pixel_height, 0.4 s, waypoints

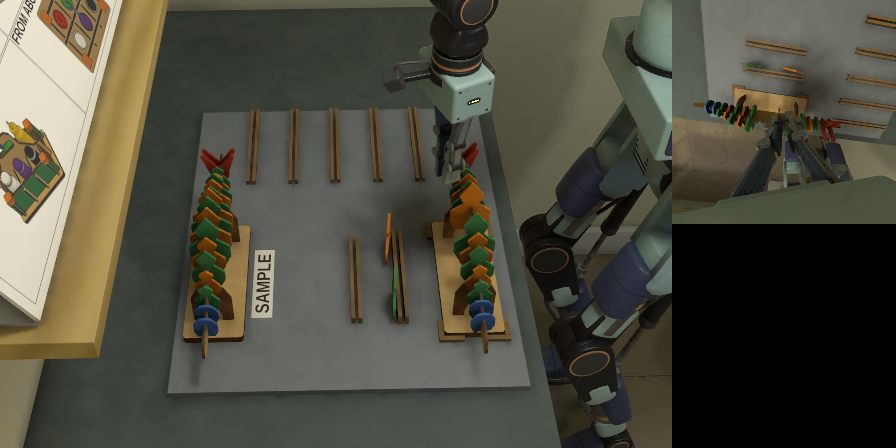R 149 887 968, 2 100 1, -42 0 91, 8. Base. Camera 1097, -1 72 70, 100 1 0

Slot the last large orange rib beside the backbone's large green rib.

R418172192499448501501 B500500500
